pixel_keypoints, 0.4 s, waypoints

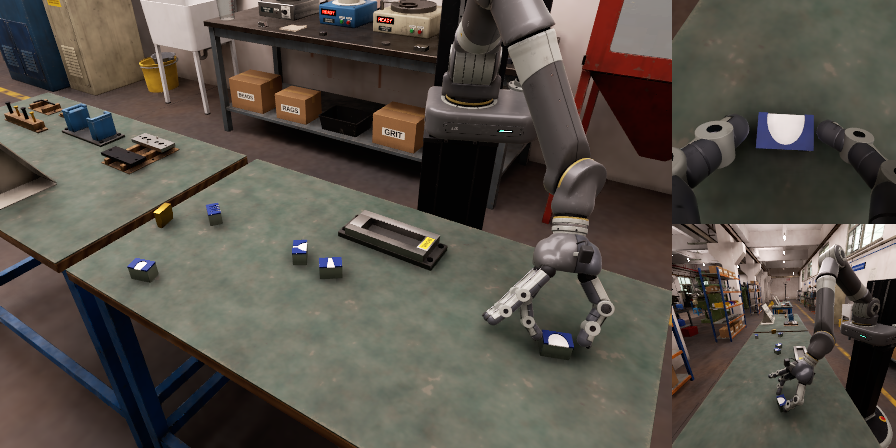R 401 192 876, -13 99 -7, -98 -11 19, 58, tips 0 -43 176, 30 120 161, 0 39 178, -30 120 161. Camera 708, -2 -83 -56

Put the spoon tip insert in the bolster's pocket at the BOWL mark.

R726563504739666506701658503t500508500i500505496m500494500r500505496
